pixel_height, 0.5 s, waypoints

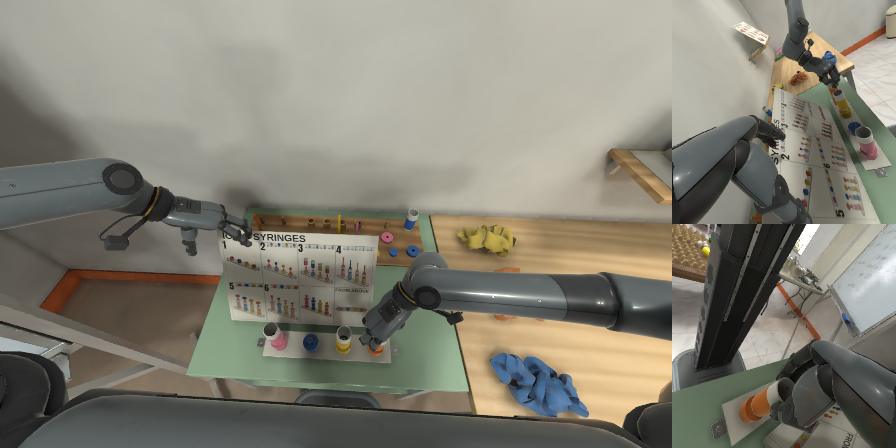R 109 645 158, 1 100 0, -84 1 -54, 27, tips 15 24 123, 25 67 125, 6 67 125, -14 42 57. L -260 470 308, 0 100 0, -96 0 -29, 96, tips 17 13 122, 29 -106 123, 6 -107 125, -13 -40 66. Base. Camera 785, 0 79 62, 100 0 0

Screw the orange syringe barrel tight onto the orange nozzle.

R379335140501578501485t505533488i499482494m500484494r500500500 L219244315t500500500i500500500m500500500r500500500 B500500500
